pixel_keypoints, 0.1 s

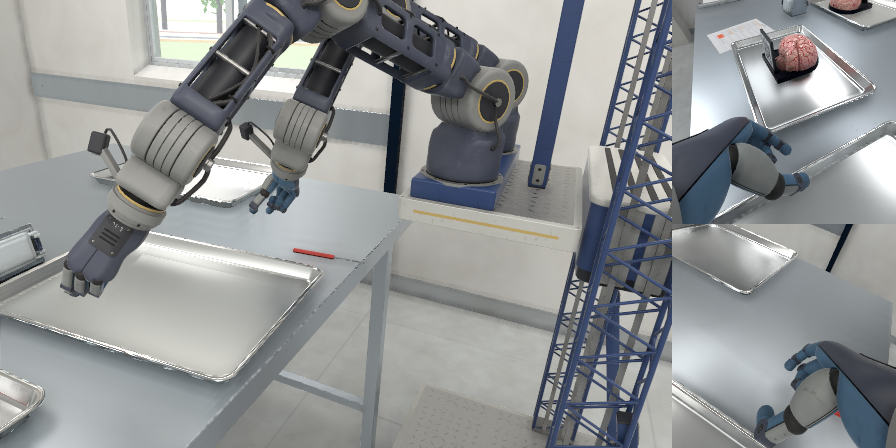R -145 -23 953, -59 78 21, 31 -2 95, 34, tips 13 8 95, 13 72 97, 5 36 62, -8 34 56. L -312 67 623, -45 51 74, 35 -66 67, 16, tips 13 -19 105, 13 -60 105, 5 -37 62, -9 -34 56. Camera 436, 4 -92 -38

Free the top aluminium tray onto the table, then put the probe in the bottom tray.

R479409490445491509453486495t501510496i501490495m500500500r500500500 L262507500264560502242595498t500500500i500501500m500500500r500500500
